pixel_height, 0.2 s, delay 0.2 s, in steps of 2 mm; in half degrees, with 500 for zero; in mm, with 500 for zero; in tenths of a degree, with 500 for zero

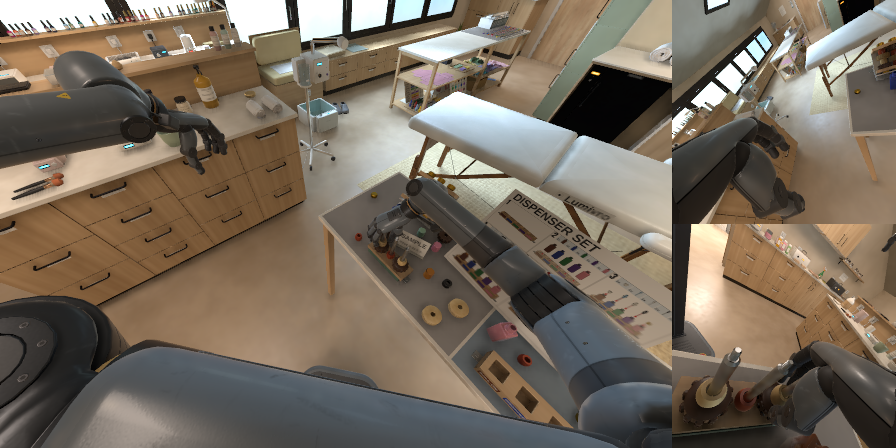R 162 637 415, 0 100 0, -99 0 -11, 33, tips 16 22 123, 26 71 125, 6 72 124, -15 70 121. L -305 334 455, 0 100 0, -25 0 -97, 62, tips 16 -7 124, 27 -86 125, 6 -86 124, -16 -86 121. Base. Camera 1578, 0 79 61, 100 0 0

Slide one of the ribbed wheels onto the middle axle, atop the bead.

R383238476500500500503t500498500i500501500m500500500r500502500 L209157622500500500501t500500500i500500500m500499500r500500500 B500500500
